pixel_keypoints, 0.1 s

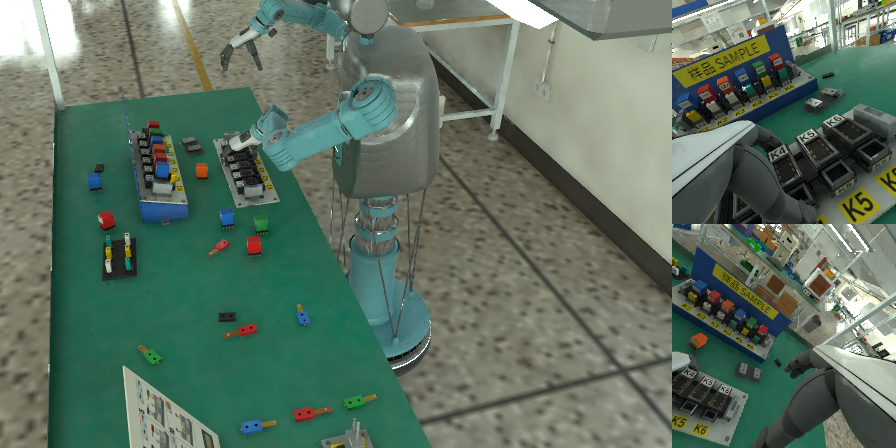R -310 -521 2249, -3 81 59, -100 1 -6, 96, tips 15 -11 123, 21 104 124, 4 105 125. L -321 -219 2279, -12 57 81, 95 -16 25, 82, tips 17 1 124, 22 -96 125, 4 -97 125. Base. Camera 1993, 3 -81 -59

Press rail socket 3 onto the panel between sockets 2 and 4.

R404213500t499499500m500501500 L405367501417402500391407502t499482500i499511501m500507500 B500500500
